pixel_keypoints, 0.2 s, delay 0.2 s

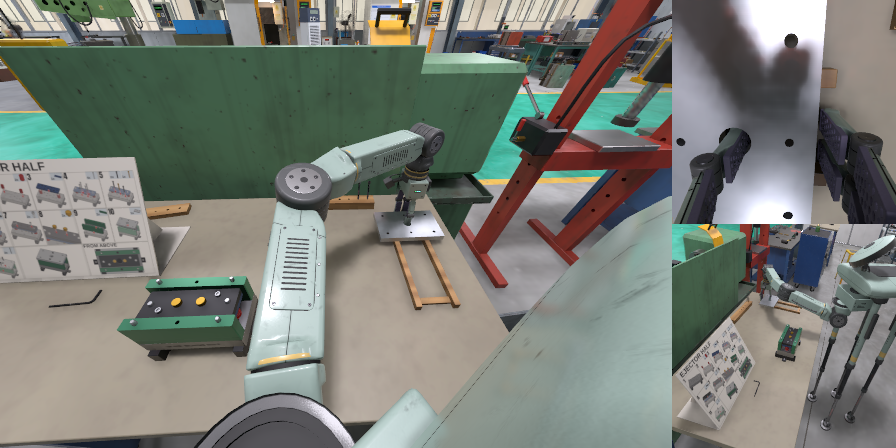R 220 -28 725, 0 74 67, -6 -67 74, 56. Base. Camera 503, 0 -74 -67

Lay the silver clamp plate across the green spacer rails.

R575438500568490525565482477 B500500500
